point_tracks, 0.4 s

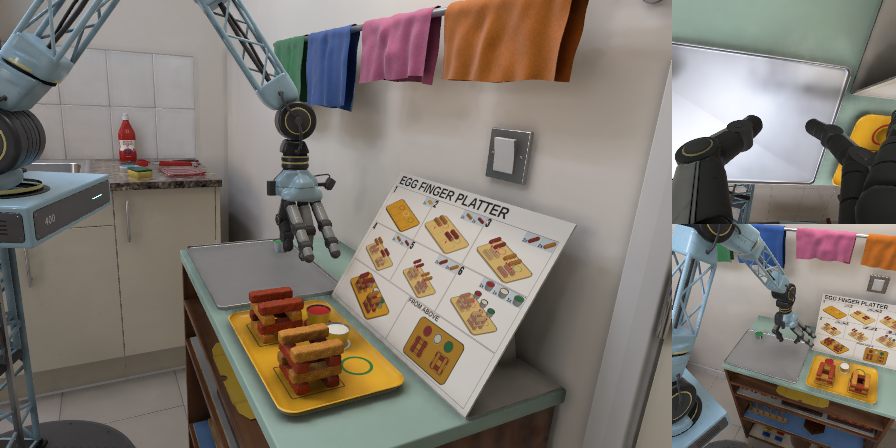R -91 51 1061, -1 98 21, 51 19 -84, 54, tips 0 -40 176, 30 125 157, 0 38 178, -30 124 157. Camera 1277, 5 -96 -27
0: (294.4, 192.8, 1.035)
1: (287.6, 241.6, 1.092)
2: (302.0, 249.2, 1.030)
3: (0.000, -0.040, 0.176)
4: (0.030, 0.125, 0.157)
5: (0.000, 0.038, 0.178)
6: (-0.030, 0.124, 0.157)

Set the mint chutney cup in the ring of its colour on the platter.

0: (285.6, 182.4, 1.145)
1: (280.9, 226.6, 1.206)
2: (289.8, 233.6, 1.139)
6: (-0.030, 0.125, 0.157)
